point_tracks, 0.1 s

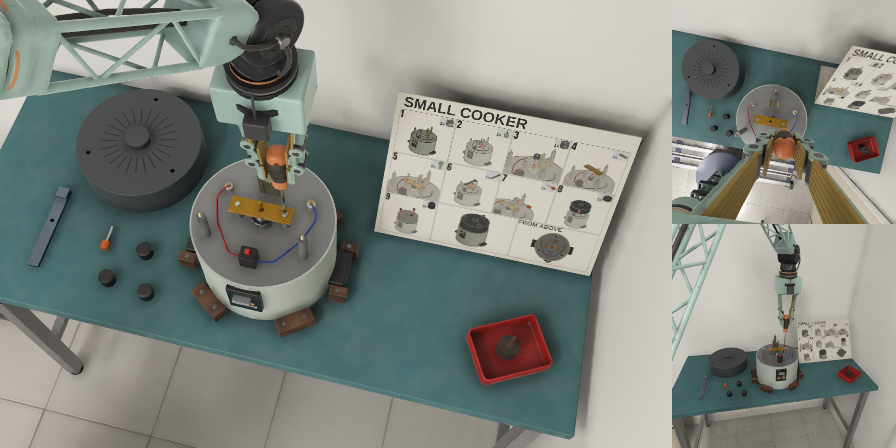R -86 -88 1176, 1 42 91, 98 16 -9, 31. Base. Camera 2141, 0 -44 -90
0: (269.9, 120.8, 1.067)
1: (260.3, 161.4, 1.178)
2: (294.0, 166.7, 1.174)
base: (0.000, 0.000, 0.000)

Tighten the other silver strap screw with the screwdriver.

0: (271.2, 121.1, 1.067)
1: (271.0, 165.1, 1.175)
2: (284.5, 163.1, 1.177)
